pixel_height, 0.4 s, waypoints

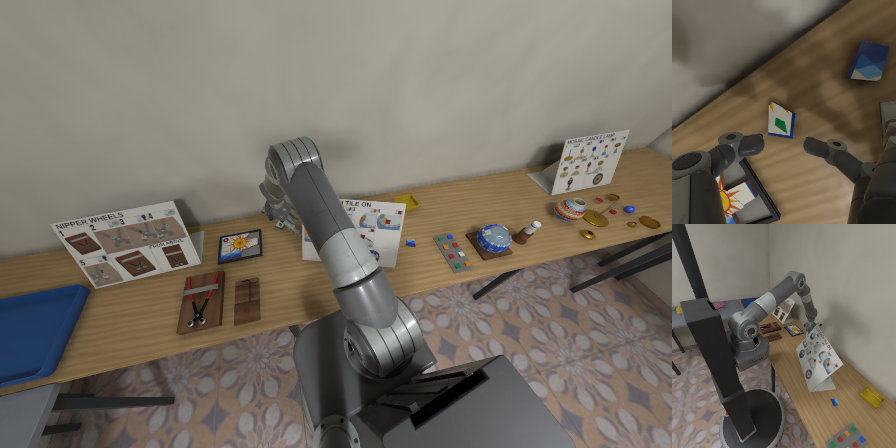R -274 869 683, -12 97 20, 92 19 -34, 46, tips 0 -36 158, 30 124 157, 0 34 160, -30 124 157. Base. Head -25 53. Camera 922, 0 79 61, 100 0 0

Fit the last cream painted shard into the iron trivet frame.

R280224010477500486501t500500500i500500500m500500500r500500500 B500500500 E501500
